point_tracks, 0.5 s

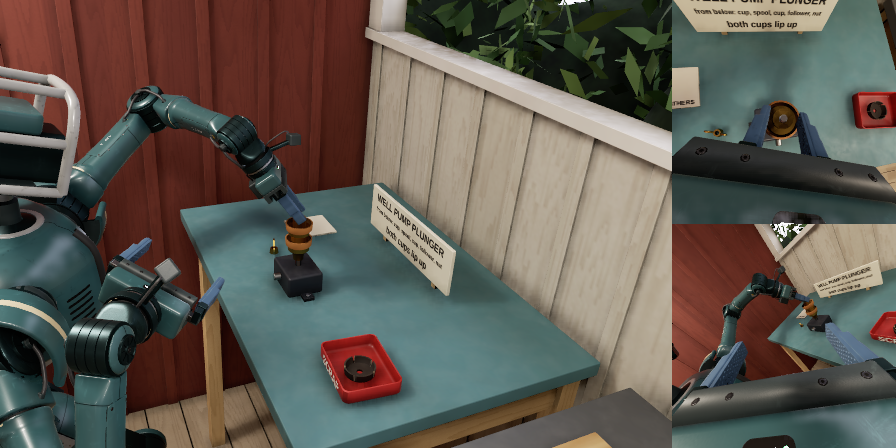R -226 62 889, 21 -38 90, 88 48 0, 110. L -78 -24 1280, 55 71 43, 10 46 -88, 38. Base. Camera 748, 5 -89 -46
0: (138.2, 307.2, 0.781)
1: (139.8, 244.4, 0.889)
2: (218.7, 287.1, 0.889)
10: (263.3, 168.3, 1.228)
11: (298.4, 217.9, 1.255)
12: (297.2, 205.5, 1.306)
base: (0.000, 0.000, 0.000)

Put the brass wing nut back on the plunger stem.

0: (138.1, 307.3, 0.781)
1: (139.7, 244.4, 0.889)
2: (218.6, 287.1, 0.889)
10: (267.3, 138.7, 1.244)
11: (290.8, 198.5, 1.256)
12: (289.2, 178.6, 1.344)
